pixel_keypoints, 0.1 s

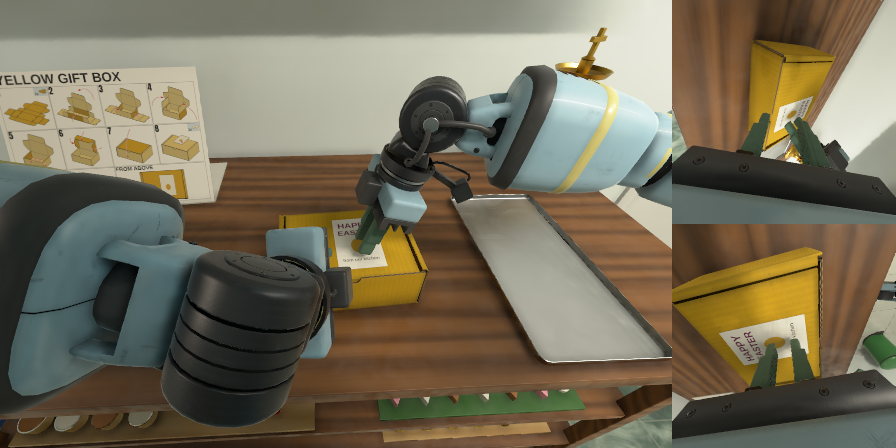R 46 25 458, -31 71 63, 11 68 -72, 20. L -15 62 367, 17 3 98, -8 -100 4, 40. Base. Head -8 41. Camera 429, 0 -75 -66

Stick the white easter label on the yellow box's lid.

R559443519525519514529546515 L444590477478538488481610477
